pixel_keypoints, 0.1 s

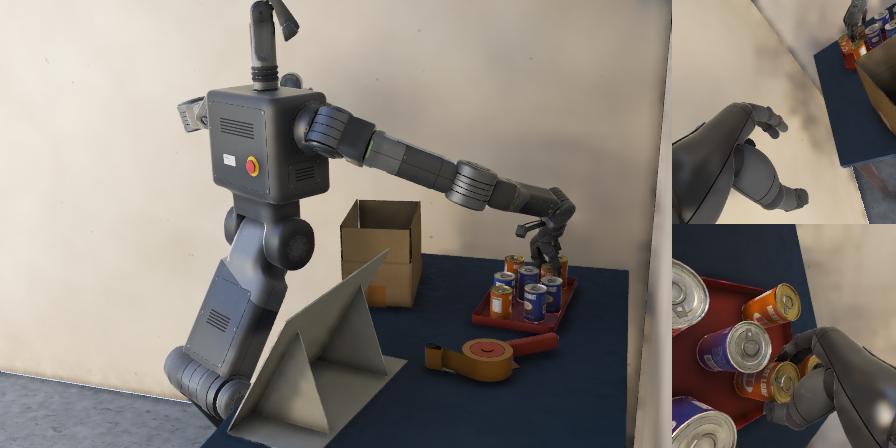R 564 120 2066, 36 89 26, -29 -16 94, 47, tips 15 15 124, 24 78 125, 6 77 125, -10 40 64, -21 39 58. L 5 -253 2402, 21 94 28, -97 18 14, 75, tips 15 -2 124, 24 -92 125, 6 -91 125, -10 -40 66, -21 -39 59. Base. Camera 1592, -4 -95 -30

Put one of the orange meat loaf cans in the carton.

R699491496718554500707549493t501523495i499488498m500489497r500500497l501501498 L492318500485379500518371500t500500500i500500500m500500500r500500500l500500500 B500500500
